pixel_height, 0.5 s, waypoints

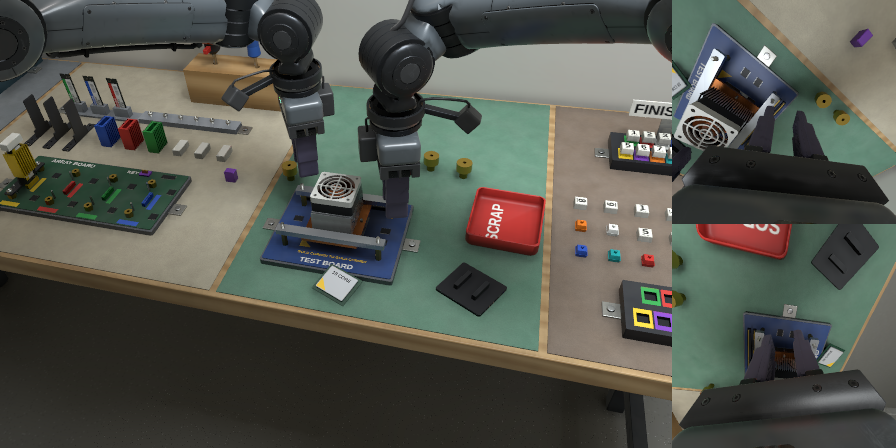R 49 532 629, 0 100 0, 5 0 -100, 28. L -76 531 727, 0 100 1, -23 -1 97, 28. Base. Camera 608, -4 67 74, 100 6 0

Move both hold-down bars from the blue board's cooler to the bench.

R369229061500538500500 L308179060499558500500 B500500500
